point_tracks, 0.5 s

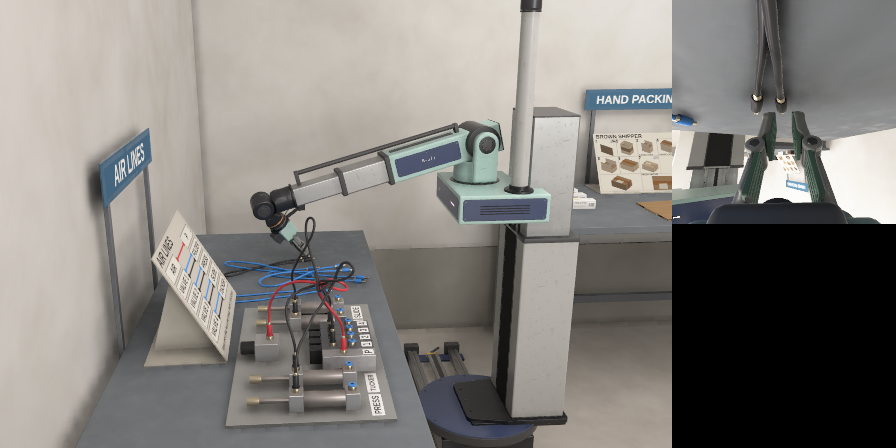R -110 84 2312, 54 62 57, -58 -23 79, 17. Base. Camera 1591, -1 -96 -28
0: (281.0, 225.9, 2.243)
1: (304.9, 249.5, 2.298)
2: (299.0, 246.7, 2.327)
base: (0.000, 0.000, 0.000)

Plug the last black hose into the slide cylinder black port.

0: (281.1, 230.3, 2.247)
1: (305.0, 253.7, 2.302)
2: (299.1, 250.9, 2.331)
